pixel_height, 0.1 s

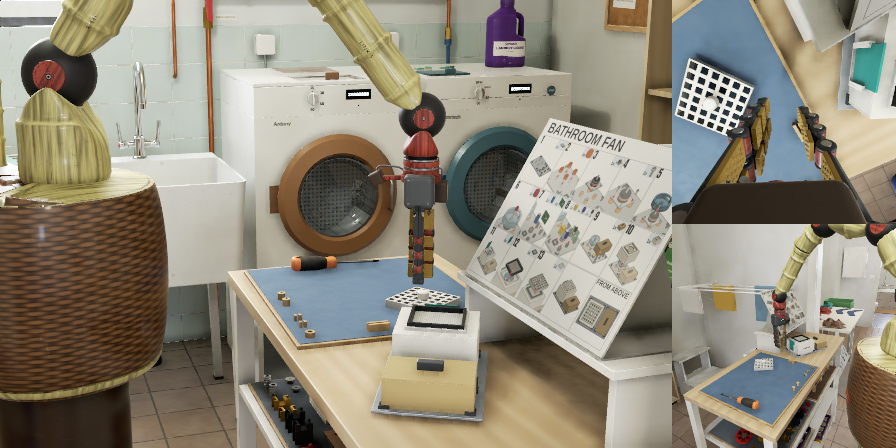R 151 498 1680, 0 100 -1, -18 -1 -98, 33. Base. Camera 616, 0 24 97, 100 0 0

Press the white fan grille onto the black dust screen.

R419269103501500500498 B500500500
